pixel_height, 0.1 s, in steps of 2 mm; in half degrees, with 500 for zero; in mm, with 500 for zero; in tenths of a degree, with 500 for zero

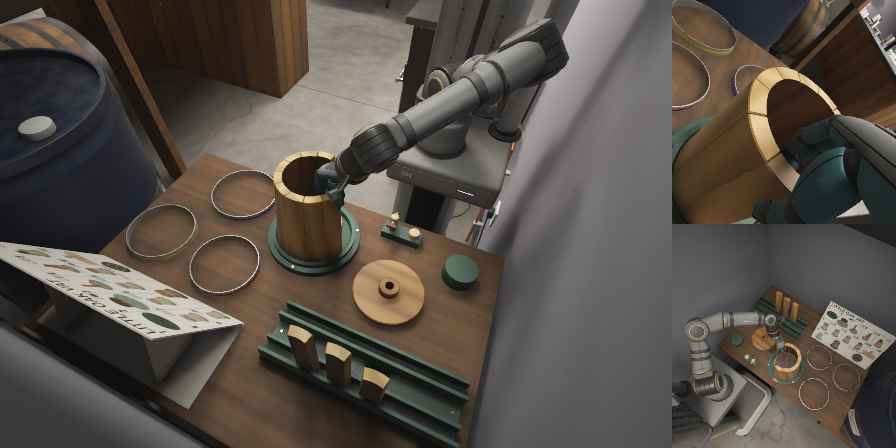R -1 563 516, 3 100 -5, -61 6 79, 32, tips 12 17 104, 20 62 105, 5 61 105. Base. Camera 1557, 1 78 63, 100 -2 0

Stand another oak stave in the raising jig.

R330188513500500500501t500500500i500500500m501500500 B500500500
